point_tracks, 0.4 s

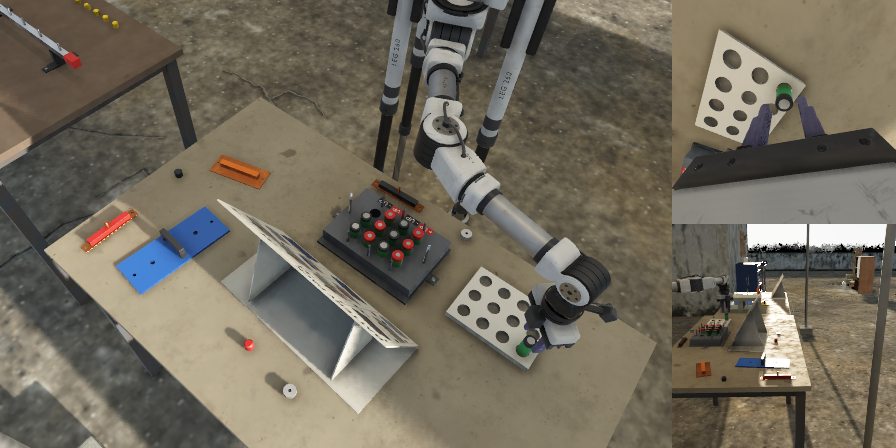R 394 224 1028, -4 58 81, 9 81 -58, 38. Base. Camera 1839, 3 -58 -81
0: (557.0, 308.6, 0.930)
1: (529.0, 322.4, 1.044)
2: (538.2, 349.6, 1.011)
base: (0.000, 0.000, 0.000)

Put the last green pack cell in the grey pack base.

0: (551.6, 314.7, 0.951)
1: (524.7, 327.6, 1.065)
2: (533.6, 354.4, 1.031)
